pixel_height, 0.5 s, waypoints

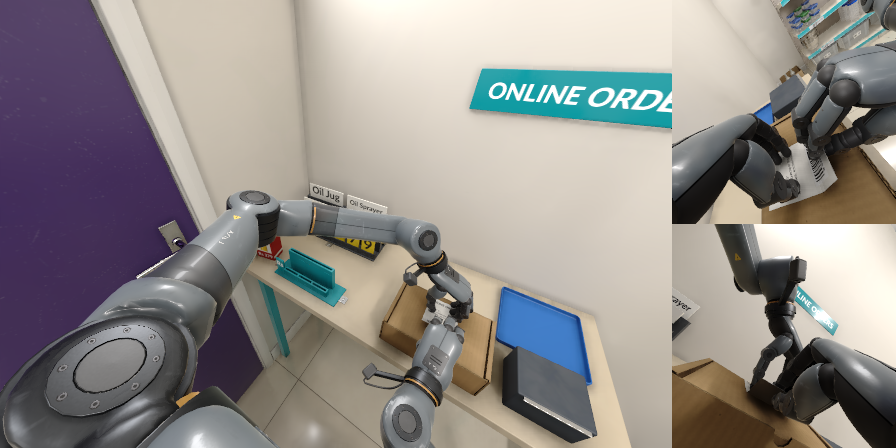R 236 497 266, 51 57 64, 40 -82 41, 0, tips 17 35 123, 24 49 124, 6 52 124, -13 48 122. L 268 509 313, 0 100 -1, -92 0 40, 31, tips 17 -22 124, 26 -70 124, 6 -70 125, -15 -71 121. Base. Camera 611, 0 60 80, 100 0 0

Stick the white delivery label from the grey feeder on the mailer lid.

R439325118500500500508t499496499i500505500m500506500r500506500 L441312095500500500497t499498500i500500500m500500500r500500500 B500500500
